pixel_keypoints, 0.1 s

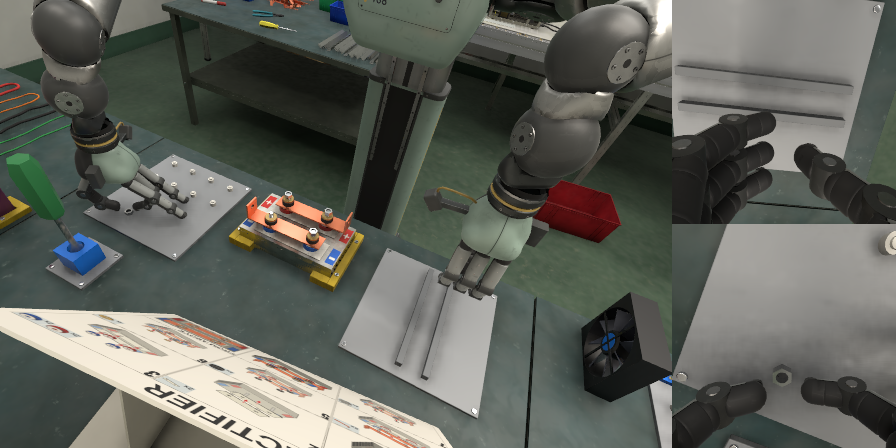R -396 -28 655, -12 69 72, 99 1 16, 21, tips 0 -20 129, 23 98 133, 0 18 131, -23 102 129. L 189 74 516, -13 68 72, 40 -63 67, 13, tips 0 16 145, 23 -15 146, 0 -15 147, -23 -15 147. Base. Camera 517, 12 -69 -72

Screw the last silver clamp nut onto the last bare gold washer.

R271402506284479506303480505t500501500i500504496m500500500r500500500 L662489500626558503622586497t500501500i500500500m500500500r500500500 B500500500
